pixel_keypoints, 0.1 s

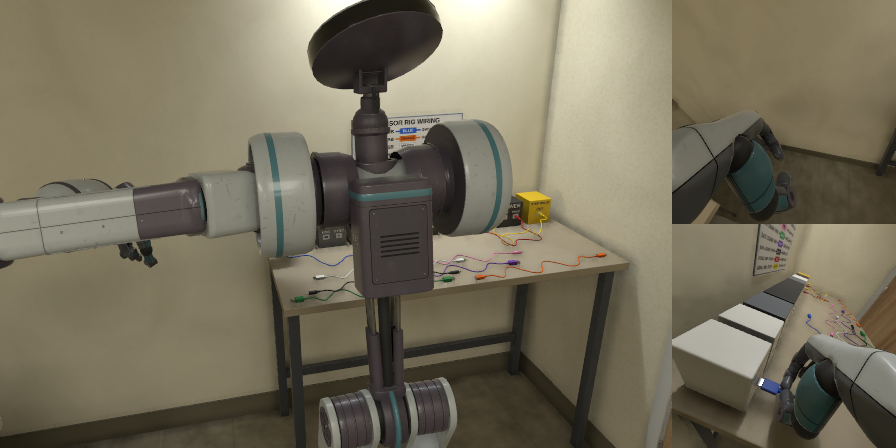R -180 87 1949, -3 83 56, 98 -9 19, 0, tips 23 47 134, 28 66 136, 9 56 79. L -515 105 1430, 17 83 53, 79 21 -58, 11, tips 24 -36 134, 26 -81 135, 8 -54 93. Base. Camera 817, -2 -93 -36

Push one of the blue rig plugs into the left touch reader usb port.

R450493500t502508496i501492495m500500500 L291502500313560499304555502t500501500i500500500m500501500
